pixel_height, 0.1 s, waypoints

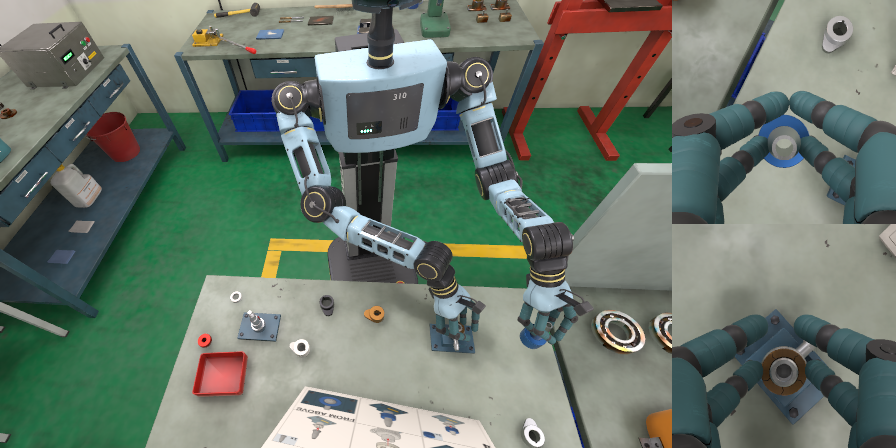R 252 830 291, 39 83 -40, -72 0 -70, 16, tips 19 -18 129, 19 14 128, -19 23 131, -19 -23 131. L 404 745 252, 18 84 -50, -94 0 -34, 0, tips 19 11 128, 19 -5 127, -19 -17 131, -19 18 131. Base. Camera 923, -6 79 61, 100 7 0

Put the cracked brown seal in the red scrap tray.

R464326113500502500499t500500500i500500500m500491497r500510497 L548331179500501500500t500500500i500501499m500512495r500487495 B500500500
